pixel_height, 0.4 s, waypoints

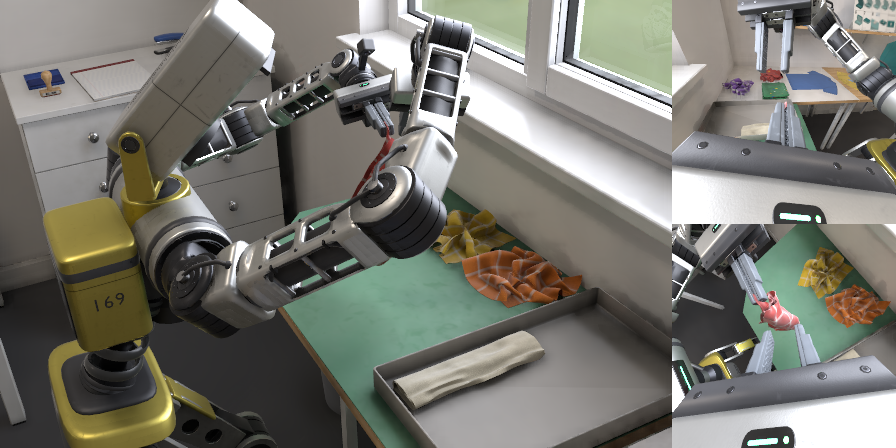R 101 503 1151, -15 82 55, 99 15 5, 30. L 56 535 1230, 26 17 -95, -96 16 -24, 2. Base. Camera 875, -3 50 86, 100 5 0

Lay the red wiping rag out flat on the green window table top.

R416130370503497500500 L378117351523507476498 B500500500
